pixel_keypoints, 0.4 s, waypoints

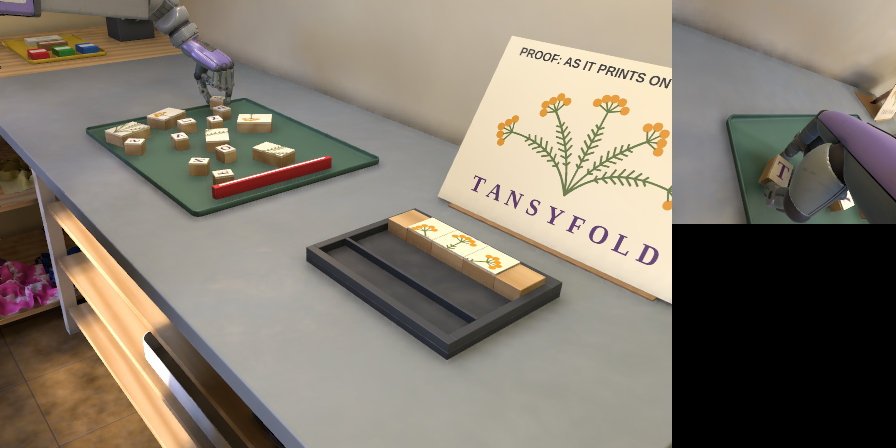R -261 -280 1417, -2 89 46, 99 10 -14, 9, tips 15 26 122, 15 68 123, 6 33 78, -8 29 71, -16 30 61. Base. Camera 443, 2 -89 -46

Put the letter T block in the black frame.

R380209478380293478389294479t501511497i501489498m500499495r500499495l500500497 B500500500
